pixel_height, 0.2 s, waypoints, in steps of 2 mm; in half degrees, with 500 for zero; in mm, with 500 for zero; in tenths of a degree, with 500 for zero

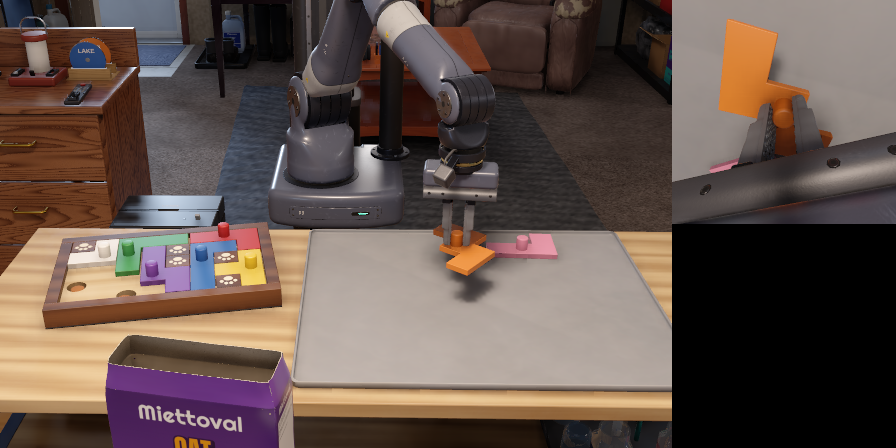R 186 590 1149, 0 100 0, -99 0 15, 19. Base. Camera 1548, 0 44 90, 100 1 0

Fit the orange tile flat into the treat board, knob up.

R417236479500533500481 B500500500
